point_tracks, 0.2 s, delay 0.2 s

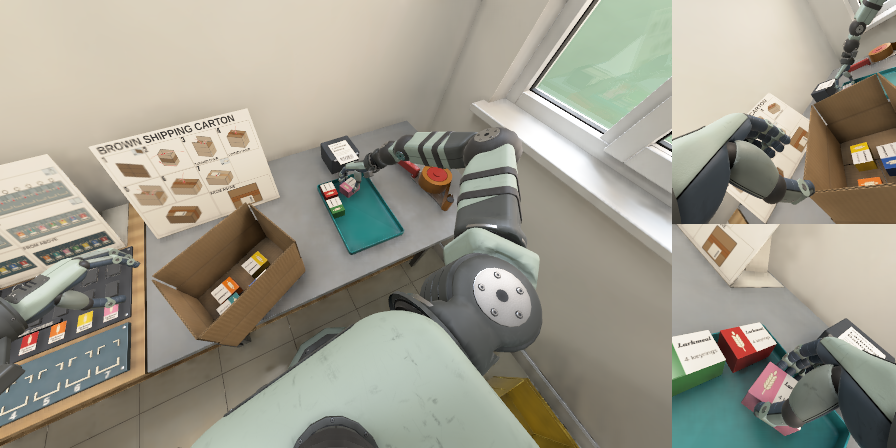R 43 -141 817, -25 71 66, -72 -59 37, 42, tips 13 10 104, 18 65 105, 3 65 105, -11 65 102. L -375 101 397, 31 24 92, -16 97 -20, 48, tips 12 -9 105, 17 -69 105, 4 -69 105, -10 -71 102. Base. Head -32 58. Camera 662, 0 -52 -85
0: (357.1, 154.3, 0.738)
1: (353.2, 188.9, 0.805)
2: (340.6, 179.9, 0.828)
3: (0.013, 0.010, 0.104)
4: (0.018, 0.065, 0.105)
5: (0.003, 0.065, 0.105)
6: (-0.011, 0.065, 0.102)
10: (13.0, 279.4, 0.287)
11: (116.6, 299.9, 0.391)
12: (130.1, 260.8, 0.404)
13: (0.012, -0.009, 0.105)
14: (0.017, -0.069, 0.105)
15: (0.004, -0.069, 0.105)
16: (-0.010, -0.071, 0.102)
base: (0.000, 0.000, 0.000)
head: (-0.566, 1.020)

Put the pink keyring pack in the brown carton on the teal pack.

0: (356.5, 142.2, 0.691)
1: (351.1, 178.9, 0.761)
2: (340.9, 172.2, 0.777)
3: (0.014, 0.026, 0.103)
4: (0.018, 0.057, 0.104)
5: (0.003, 0.060, 0.104)
6: (-0.011, 0.062, 0.102)
10: (13.2, 279.2, 0.287)
11: (116.8, 299.8, 0.391)
12: (130.2, 260.5, 0.404)
13: (0.012, -0.008, 0.105)
14: (0.018, -0.070, 0.105)
